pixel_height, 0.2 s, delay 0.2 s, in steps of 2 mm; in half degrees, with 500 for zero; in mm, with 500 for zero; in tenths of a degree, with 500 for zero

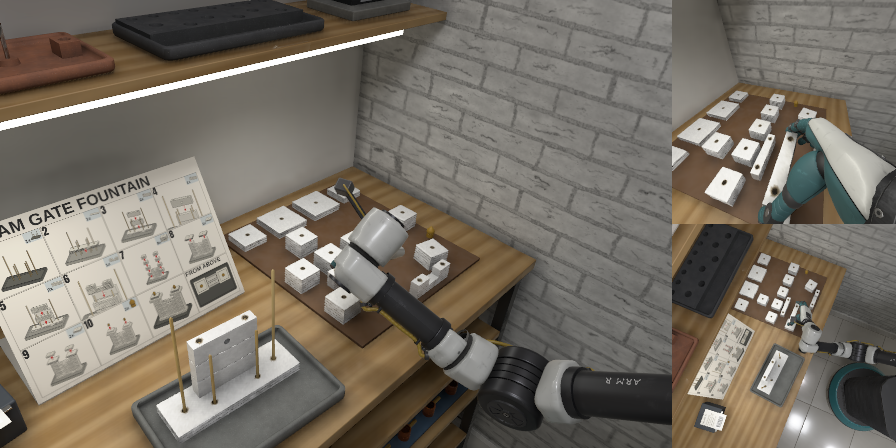R 82 629 838, -41 82 40, 71 0 71, 96, tips 15 -17 120, 21 111 121, 4 111 122, -12 105 121, -28 102 103. Base. Camera 1575, 3 56 83, 100 -6 0

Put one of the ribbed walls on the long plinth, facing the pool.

R356250472500500500500t500502500i499496501m500499500r500500500l500502499 B500500500
